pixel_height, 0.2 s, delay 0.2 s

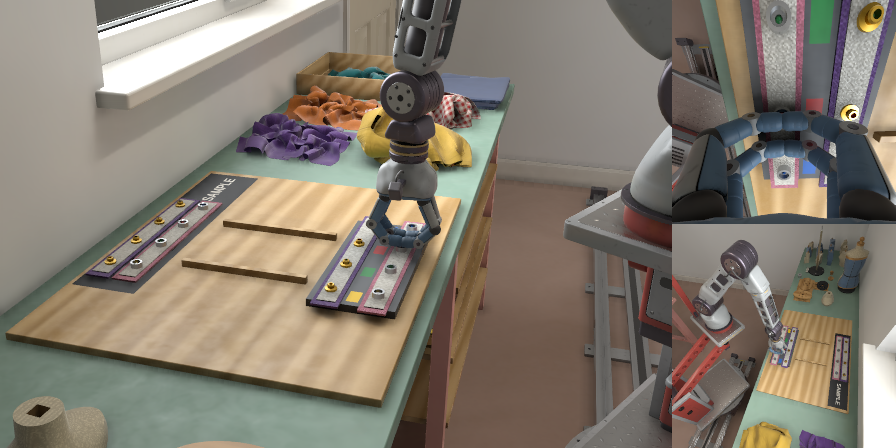R 111 553 1157, -2 100 -2, -96 -1 28, 0, tips 18 -7 124, 18 4 125, -18 5 130, -18 -5 130. Base. Camera 581, 0 41 91, 100 0 0

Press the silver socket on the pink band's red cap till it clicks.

R403238040502500498500t500500507i500501507m500500501r500500501 B500500500
